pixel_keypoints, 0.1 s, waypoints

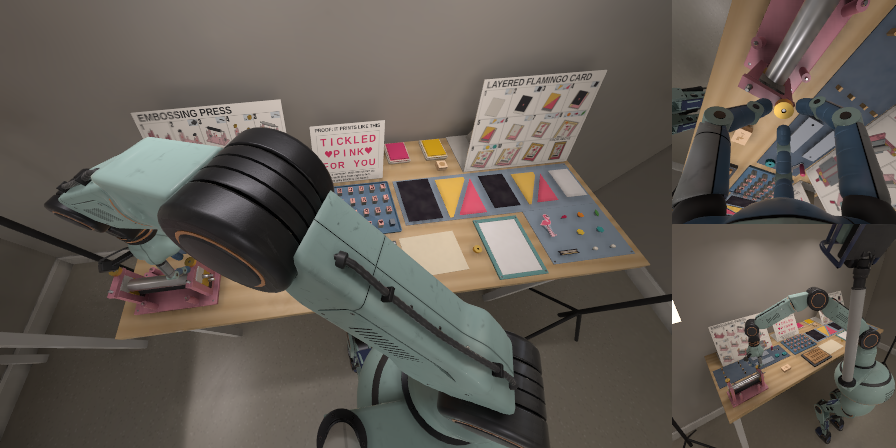R -368 87 577, 0 48 87, -18 -86 48, 31, tips 0 -23 147, 20 12 147, -21 11 146. Base. Camera 694, 0 -48 -88

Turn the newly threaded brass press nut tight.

R317520502352563506350540497t500501500i500499499m500500500 B500500500
